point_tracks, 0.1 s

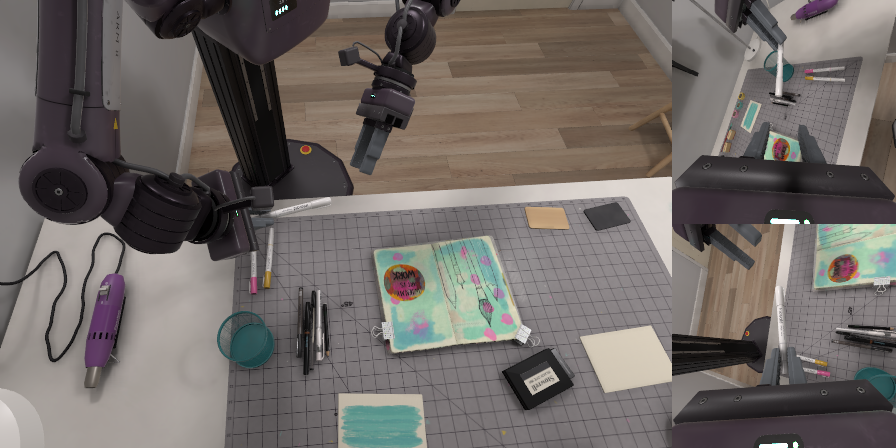R -115 -12 571, 33 -1 94, 28 96 -9, 10. L 45 -102 614, -34 91 25, -28 -35 90, 40. Camera 718, 1 -47 -88
0: (212.9, 214.4, 0.458)
1: (259.7, 206.4, 0.572)
2: (264.7, 224.6, 0.570)
10: (388.2, 92.3, 0.584)
11: (355.6, 159.3, 0.641)
12: (367.6, 166.4, 0.587)

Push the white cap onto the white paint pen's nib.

0: (215.1, 222.8, 0.442)
1: (255.6, 220.6, 0.560)
2: (258.2, 233.1, 0.558)
10: (403.3, 83.2, 0.595)
11: (369.8, 149.7, 0.652)
12: (382.9, 155.9, 0.599)
